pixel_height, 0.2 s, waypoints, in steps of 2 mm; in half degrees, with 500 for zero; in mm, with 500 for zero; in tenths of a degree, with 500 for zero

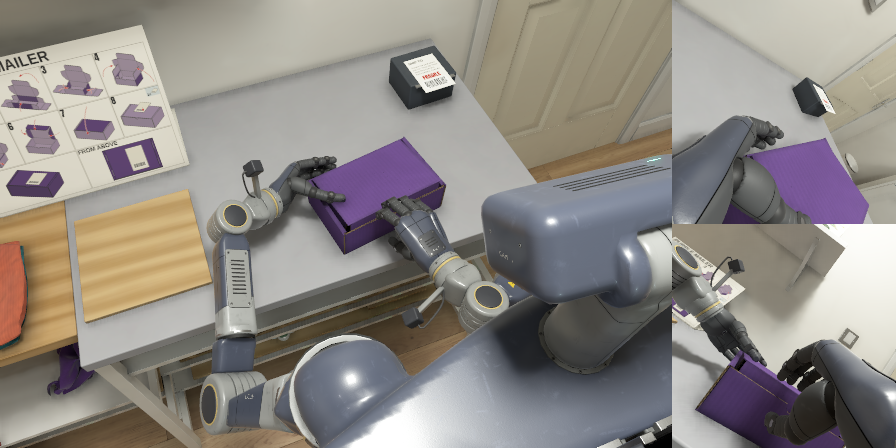R 80 824 541, -39 67 64, -35 -75 57, 42, tips 15 19 125, 21 74 125, 5 78 126, -12 75 122, -28 77 109. L -20 830 661, 97 20 12, 16 -22 -96, 96, tips 14 7 123, 21 -106 124, 3 -106 126, -13 -107 121, -28 -104 102. Base. Camera 1715, -2 83 56, 100 2 0

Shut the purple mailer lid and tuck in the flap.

R395214448500503500498t500500500i500500500m499498499r500499500l500500500 L334181440508500504500t496501499i500500500m500500500r500500500l500499500 B500500500
